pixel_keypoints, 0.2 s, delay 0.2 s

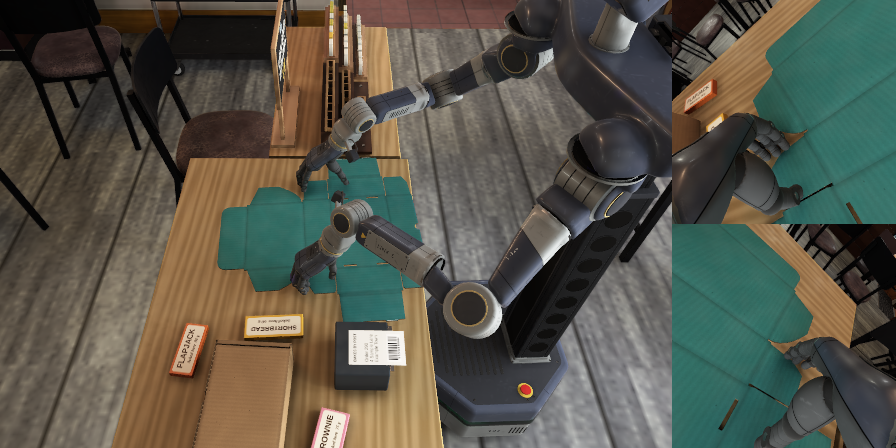R -32 -109 1435, 11 64 76, -99 12 5, 96, tips 15 -12 123, 21 105 124, 5 107 125, -13 107 122, -28 104 102. L -41 126 1236, 19 62 76, 98 -17 -10, 46, tips 15 -17 124, 21 -78 125, 4 -77 125, -12 -78 122, -27 -80 110. Base. Camera 1843, 0 -65 -76

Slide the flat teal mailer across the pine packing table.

R488391504515435502475443505t501500500i500501500m499493502r500500500 L474533505498575504474580505t500500500i500503500m500499501l500500500 B500500500
